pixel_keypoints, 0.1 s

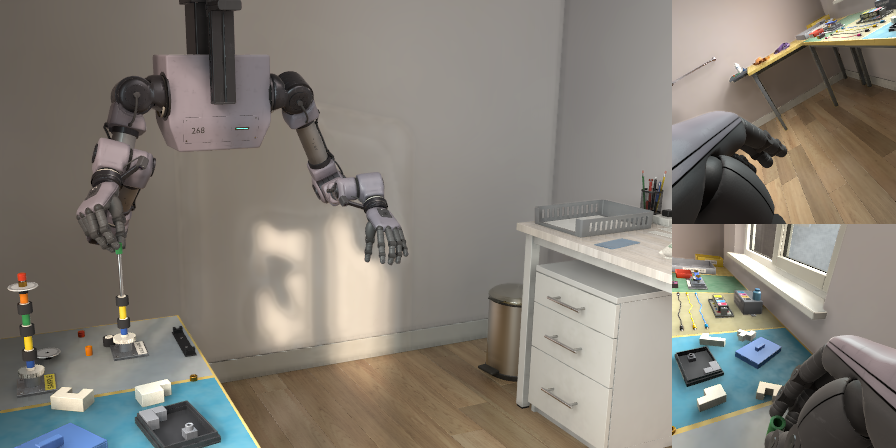R -449 39 1528, 37 93 -4, -36 11 -92, 8, tips 15 36 124, 22 61 125, 5 56 126, -12 41 60, -27 39 55. L 106 89 1922, -7 100 -4, -38 1 93, 96, tips 15 12 123, 26 -105 124, 5 -106 125, -16 -106 122, -40 -102 103. Base. Camera 1379, 0 -97 -22

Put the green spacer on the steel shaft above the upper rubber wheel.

R262463503286542501280544506t500504499i500498500m500499499r500500500l500500500 L543481500 B500500500
